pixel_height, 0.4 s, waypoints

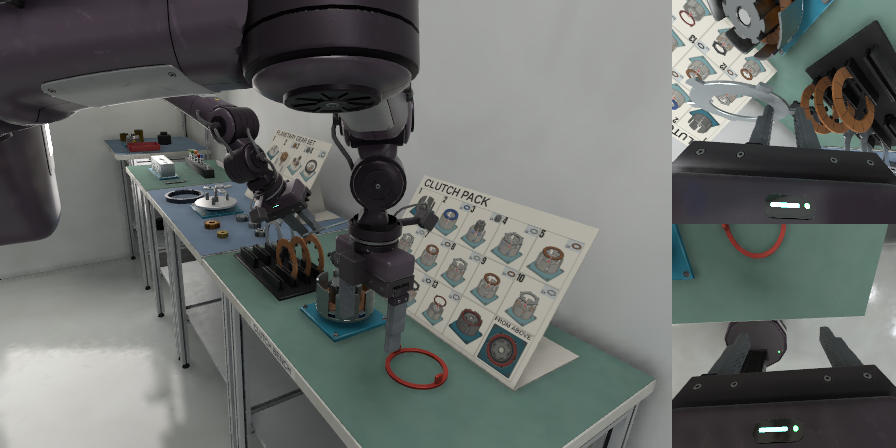R 57 333 528, 0 100 0, 58 0 -82, 88. L -47 331 901, 58 75 32, -80 45 39, 26. Base. Camera 495, 1 33 94, 100 -3 0

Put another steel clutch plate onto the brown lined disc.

R368324162 L330252128543550527475 B500500500
